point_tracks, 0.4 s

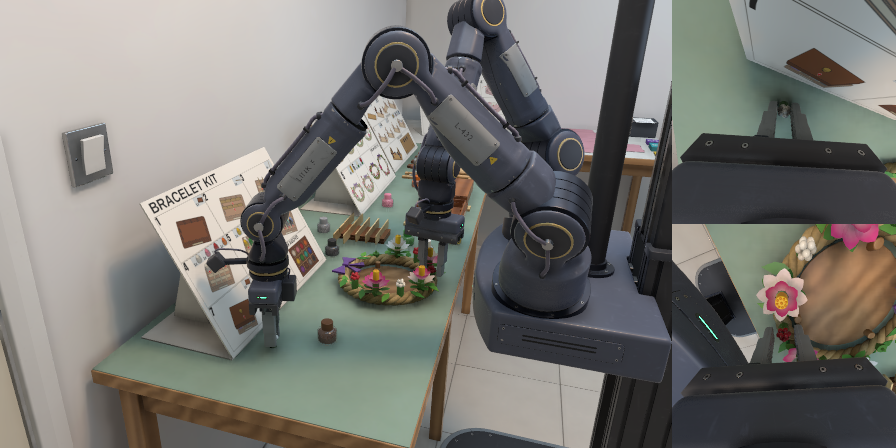R 200 92 1127, 1 93 37, -85 -18 49, 27. L -113 196 947, 0 93 37, 7 -36 93, 18. Base. Camera 549, -1 -93 -36
0: (434.0, 213.2, 1.084)
1: (441.5, 269.5, 1.116)
2: (420.2, 264.4, 1.139)
10: (267.5, 273.0, 0.903)
11: (272.9, 328.3, 0.965)
12: (268.9, 340.4, 0.929)
base: (0.000, 0.000, 0.000)

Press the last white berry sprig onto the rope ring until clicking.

0: (437.3, 191.4, 1.089)
1: (453.2, 249.8, 1.112)
2: (415.3, 241.6, 1.154)
10: (267.3, 246.1, 0.889)
11: (271.8, 306.5, 0.942)
12: (269.6, 312.5, 0.923)
